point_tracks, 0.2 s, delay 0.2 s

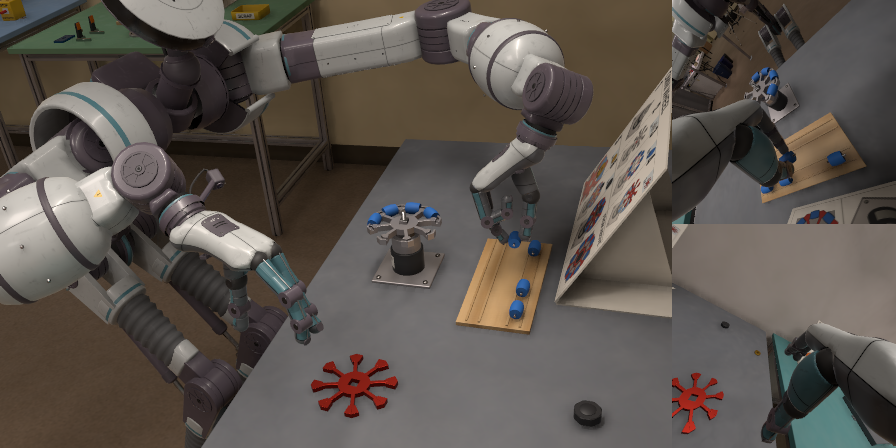R -84 128 1021, 32 92 24, 69 -5 -72, 119, tips 21 -14 152, 30 130 154, 6 130 155. L 302 14 1334, 26 93 26, 93 -16 -34, 6, tips 21 -38 153, 24 -74 155, 9 -55 85. Camera 815, -13 -85 -50
0: (239.0, 237.6, 0.992)
1: (239.7, 319.0, 1.071)
2: (306.3, 322.8, 0.970)
3: (0.021, -0.014, 0.152)
4: (0.030, 0.130, 0.154)
5: (0.006, 0.130, 0.155)
10: (496.9, 164.8, 1.303)
11: (518.6, 230.1, 1.330)
12: (503.6, 232.5, 1.339)
13: (0.021, -0.038, 0.153)
14: (0.024, -0.074, 0.155)
15: (0.009, -0.055, 0.085)

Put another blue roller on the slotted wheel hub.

0: (239.0, 237.3, 0.992)
1: (239.6, 318.8, 1.071)
2: (306.1, 322.7, 0.970)
10: (443.1, 140.3, 1.294)
11: (470.1, 204.6, 1.321)
12: (458.7, 208.3, 1.324)
13: (0.023, -0.046, 0.151)
14: (0.025, -0.067, 0.153)
15: (0.009, -0.056, 0.080)
